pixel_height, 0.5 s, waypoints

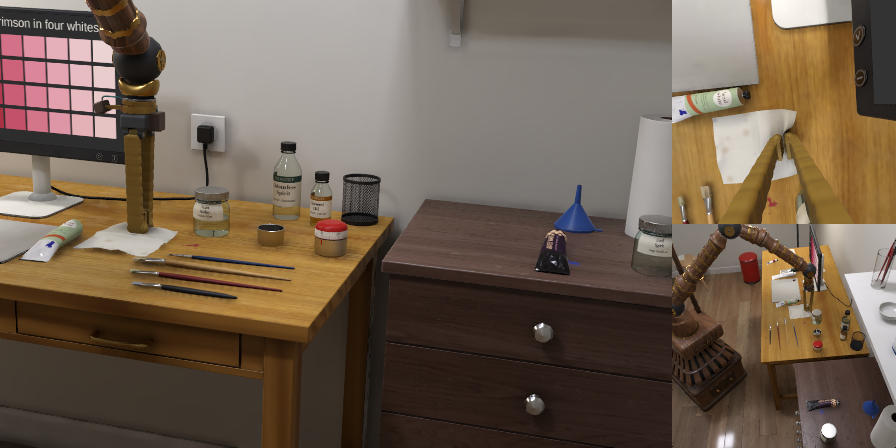R -367 468 1660, 0 100 -2, 21 2 98, 2. Camera 490, 1 26 96, 100 -5 0

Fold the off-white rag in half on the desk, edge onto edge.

R132204065502500500502
